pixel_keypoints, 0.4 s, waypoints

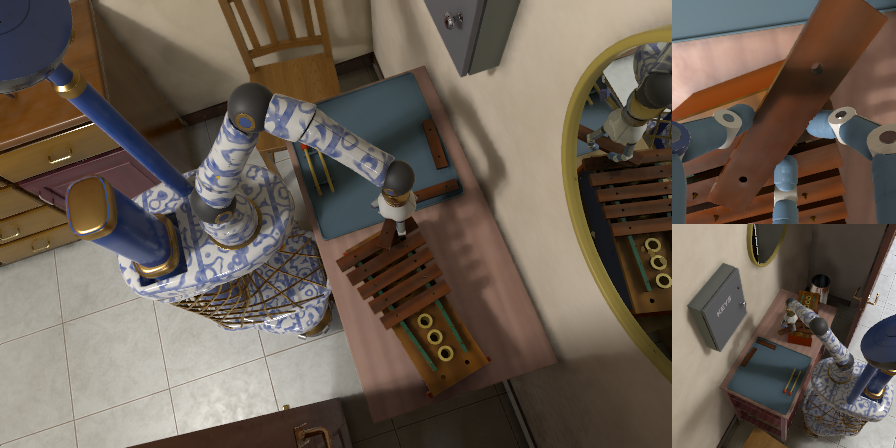R 156 -19 1257, 12 30 95, 93 29 -21, 39, tips 0 -31 147, 21 14 146, -22 14 145. Base. Camera 1400, -11 -31 -94

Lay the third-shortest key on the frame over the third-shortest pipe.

R572525467563538470578551470t500509497i496495497m504496498 B500500500
